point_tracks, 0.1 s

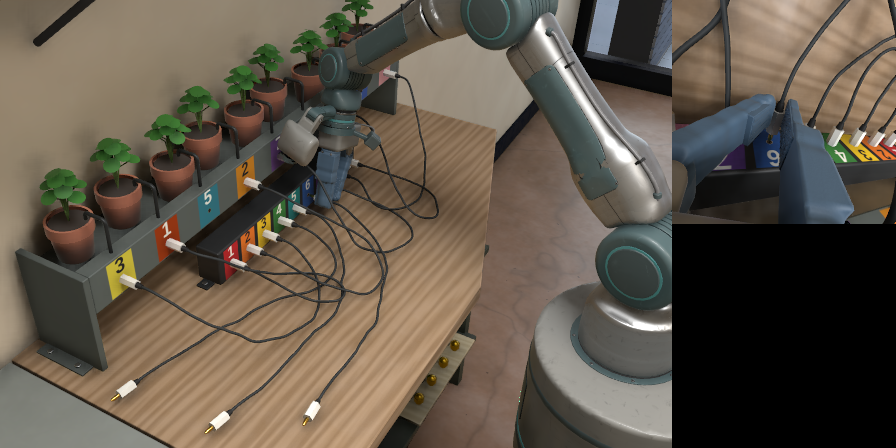R -21 -45 1522, -15 93 33, -48 22 -85, 12. Base. Camera 886, 1 -81 -58
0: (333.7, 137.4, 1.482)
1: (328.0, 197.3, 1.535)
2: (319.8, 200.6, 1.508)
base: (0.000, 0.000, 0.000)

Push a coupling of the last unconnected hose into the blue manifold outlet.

0: (329.5, 135.6, 1.486)
1: (322.4, 196.0, 1.534)
2: (317.2, 198.1, 1.517)
